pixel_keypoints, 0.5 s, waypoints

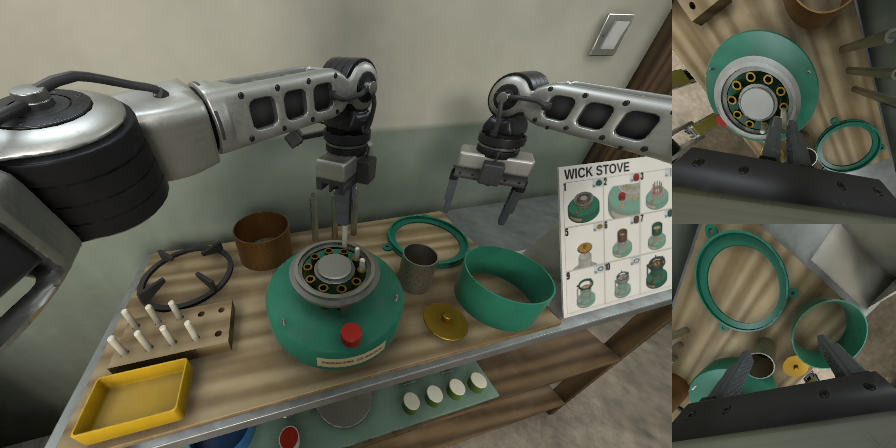R 274 -25 504, 0 82 58, 89 26 -36, 90. L 16 -15 458, 0 82 58, 46 -51 73, 9. Base. Camera 453, 0 -82 -58

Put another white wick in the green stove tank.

R658392500607470500667490500 L510417548510501535505511545 B500500500
